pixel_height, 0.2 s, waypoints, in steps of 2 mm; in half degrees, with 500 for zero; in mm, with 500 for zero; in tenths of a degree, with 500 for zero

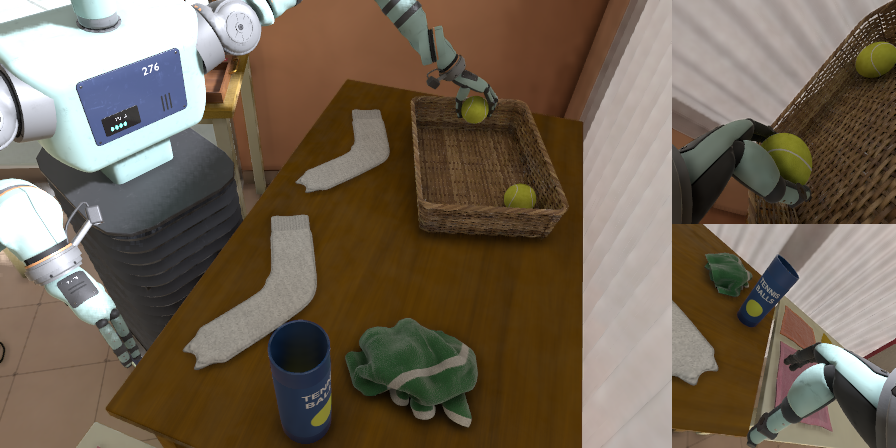R -311 578 365, -1 100 0, 72 0 -70, 81, tips 13 -10 103, 18 89 104, 3 90 105. L 343 630 1029, 17 98 -3, -97 17 15, 54, tips 13 -6 104, 17 -73 105, 3 -72 105. Base. Camera 1514, 0 70 71, 100 0 0

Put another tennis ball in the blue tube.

R113333468500500500500 L472106460499506500485t501487500i500509500m500505500 B500500500
